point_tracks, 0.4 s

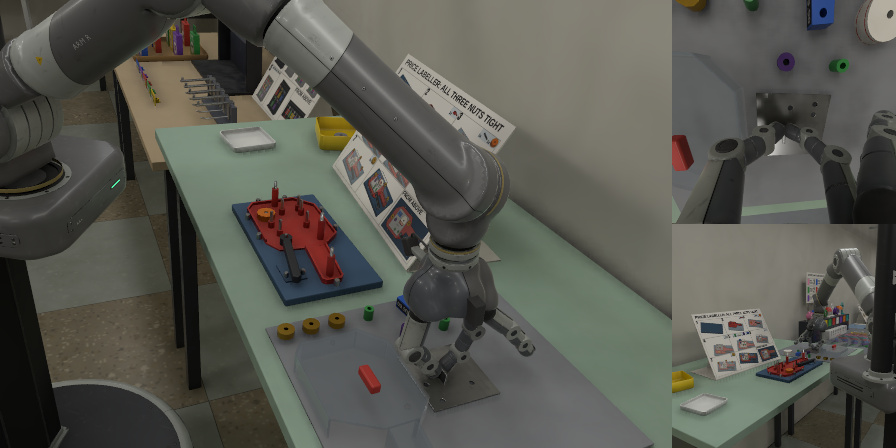R 141 187 808, 1 84 55, 92 -22 32, 0, tips 0 -11 175, 30 117 164, 0 10 177, -30 118 162. Base. Camera 1450, 9 -86 -51
0: (447.4, 292.5, 0.743)
1: (432.6, 363.0, 0.805)
2: (445.3, 358.7, 0.811)
3: (0.000, -0.011, 0.175)
4: (0.030, 0.117, 0.164)
5: (0.000, 0.010, 0.177)
6: (-0.030, 0.118, 0.162)
base: (0.000, 0.000, 0.000)

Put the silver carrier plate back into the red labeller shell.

0: (455.2, 258.7, 0.717)
1: (439.3, 334.2, 0.780)
2: (452.5, 330.0, 0.786)
3: (0.000, 0.010, 0.164)
4: (0.030, 0.104, 0.172)
5: (0.000, -0.022, 0.158)
6: (-0.030, 0.106, 0.171)
